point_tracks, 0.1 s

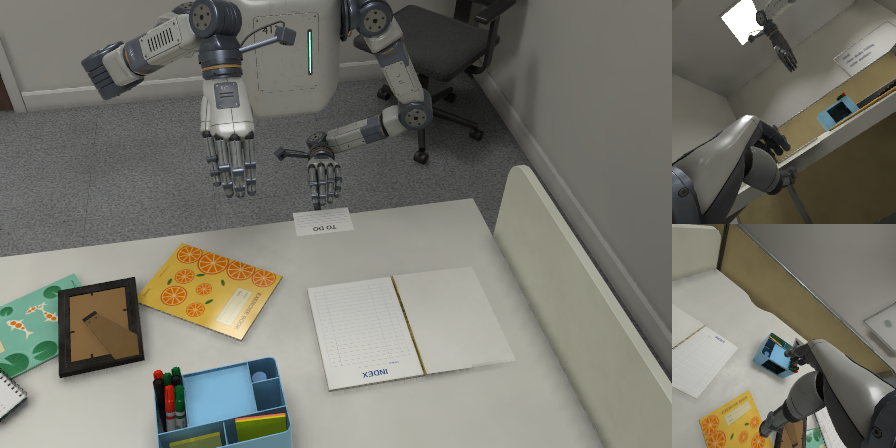R -146 -93 1036, -1 72 69, 19 68 -71, 96, tips 15 -12 123, 21 106 124, 4 106 125, -13 107 122, -28 104 102. L -42 -47 1504, 5 94 -33, -4 33 94, 25, tips 15 -27 124, 21 -67 125, 4 -68 125, -12 -68 122, -28 -69 109. Camera 1760, 1 -73 -69
0: (235.6, 98.8, 0.953)
1: (239.3, 142.2, 1.077)
2: (246.3, 187.4, 0.995)
3: (0.015, -0.012, 0.123)
4: (0.021, 0.106, 0.124)
5: (0.004, 0.106, 0.125)
6: (-0.013, 0.107, 0.122)
7: (-0.028, 0.104, 0.102)
10: (315.0, 154.8, 1.544)
11: (316.7, 205.9, 1.526)
12: (316.9, 198.7, 1.483)
13: (0.015, -0.027, 0.124)
14: (0.021, -0.067, 0.125)
15: (0.004, -0.068, 0.125)
16: (-0.012, -0.068, 0.122)
17: (-0.028, -0.069, 0.109)

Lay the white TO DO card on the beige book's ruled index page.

0: (235.6, 98.8, 0.953)
1: (239.3, 142.2, 1.077)
2: (246.2, 187.4, 0.995)
10: (316.6, 161.9, 1.541)
11: (318.3, 212.3, 1.515)
12: (318.5, 205.5, 1.478)
13: (0.015, -0.028, 0.124)
14: (0.021, -0.063, 0.125)
15: (0.004, -0.063, 0.125)
16: (-0.012, -0.063, 0.122)
17: (-0.028, -0.064, 0.109)
